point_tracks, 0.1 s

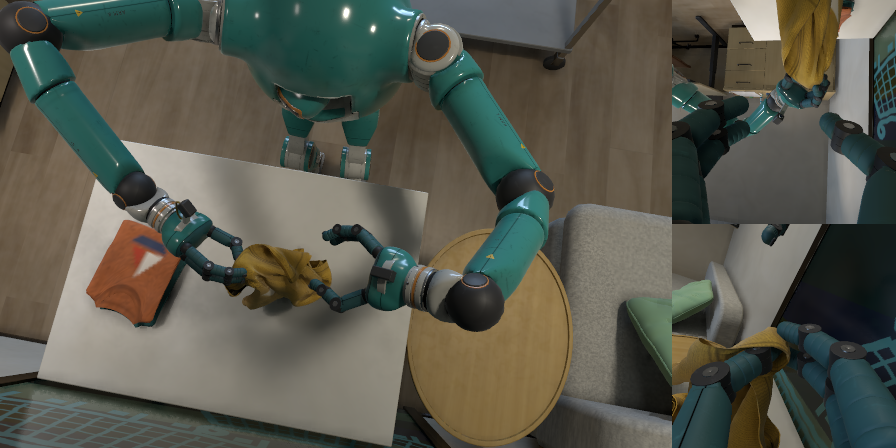R -165 81 810, 80 58 -13, -52 58 -63, 0, tips 0 -8 146, 12 3 147, -12 1 147. L -14 58 738, -81 -18 56, -33 92 -19, 58, tips 0 39 145, 12 -37 147, -12 -37 147. Base. Camera 1179, -1 -21 -98
0: (183.3, 229.2, 0.826)
1: (241.1, 267.1, 0.817)
2: (233.4, 274.7, 0.804)
3: (0.000, -0.008, 0.146)
4: (0.012, 0.003, 0.147)
5: (-0.012, 0.001, 0.147)
10: (394.3, 279.6, 0.670)
11: (317.3, 284.8, 0.730)
12: (334.4, 237.0, 0.745)
13: (0.000, 0.039, 0.145)
14: (0.012, -0.037, 0.147)
15: (-0.012, -0.037, 0.147)
base: (0.000, 0.000, 0.000)

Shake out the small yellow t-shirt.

0: (183.3, 229.1, 0.825)
1: (241.3, 266.9, 0.816)
2: (233.4, 274.7, 0.803)
3: (0.000, 0.024, 0.124)
4: (0.012, -0.024, 0.130)
5: (-0.012, -0.025, 0.131)
10: (394.3, 279.5, 0.670)
11: (317.0, 285.6, 0.730)
12: (334.6, 236.2, 0.745)
14: (0.012, -0.038, 0.146)
15: (-0.012, -0.038, 0.146)
